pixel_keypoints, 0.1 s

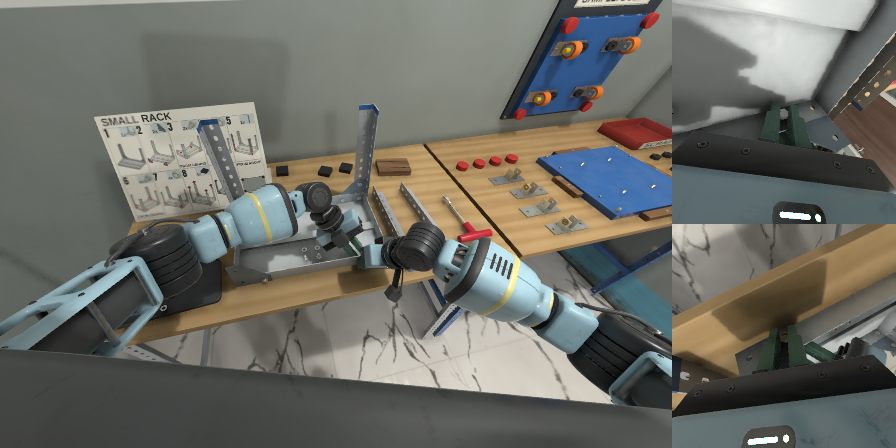R 75 103 643, -40 29 87, -91 -8 -40, 12. L 63 82 664, 56 68 46, 83 -48 -29, 12. Base. Head 5 49. Camera 575, 0 -66 -75

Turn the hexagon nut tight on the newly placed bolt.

R560547514531559499524557504 L498499500526543499519549495 B500500500 E500500
